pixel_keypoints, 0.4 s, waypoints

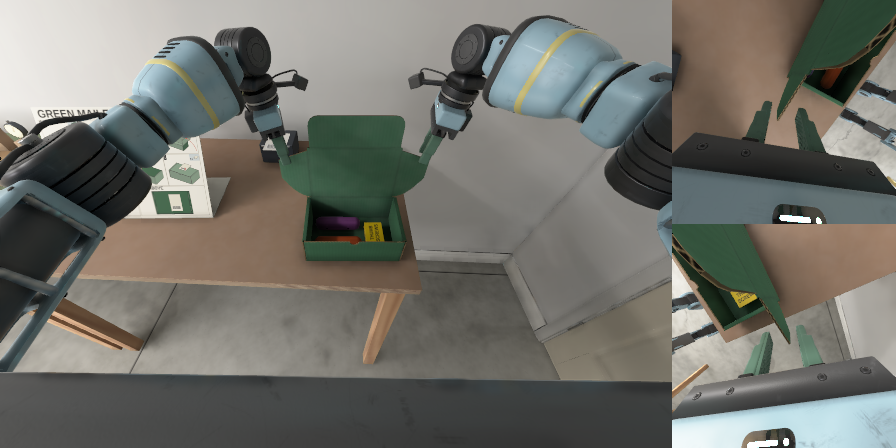R 209 -166 583, -19 63 76, 23 -72 65, 34. L -121 -164 584, 18 63 75, 24 71 -66, 34. Base. Camera 544, 0 -66 -75

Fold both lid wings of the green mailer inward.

R611332524584414521584395520 L431333523
